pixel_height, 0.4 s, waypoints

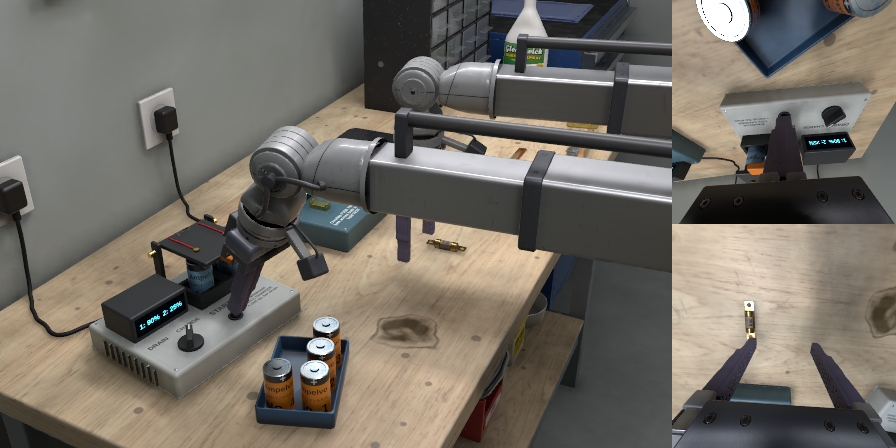R 101 556 977, 0 100 0, -49 0 -87, 80. L -141 534 791, -33 91 26, -62 0 -78, 0. Camera 597, -2 47 88, 100 3 0

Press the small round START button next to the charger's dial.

R415239040 L233305054494500492500
